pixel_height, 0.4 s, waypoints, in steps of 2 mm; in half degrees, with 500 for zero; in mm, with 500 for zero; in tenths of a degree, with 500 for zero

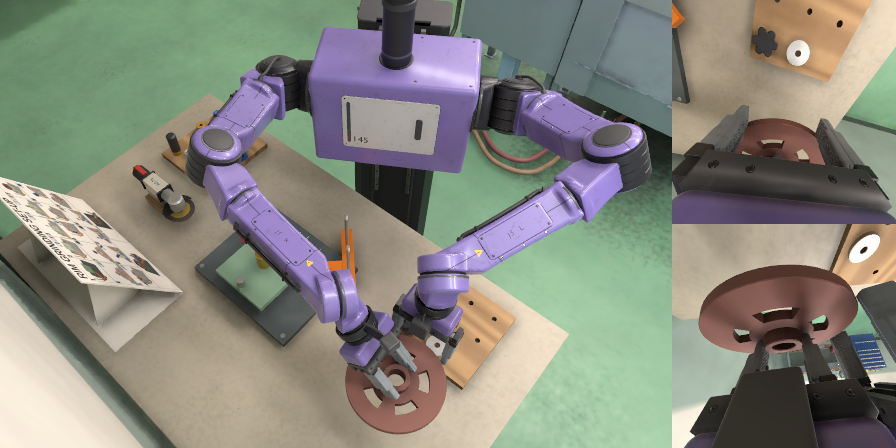R 71 955 328, 51 77 -39, 58 3 82, 48. L 119 972 405, -8 99 -11, 82 1 -58, 94. Base. Camera 1965, -3 82 57, 100 4 0

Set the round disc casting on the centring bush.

R422355517503478497490 L432324508496477502500 B500500501
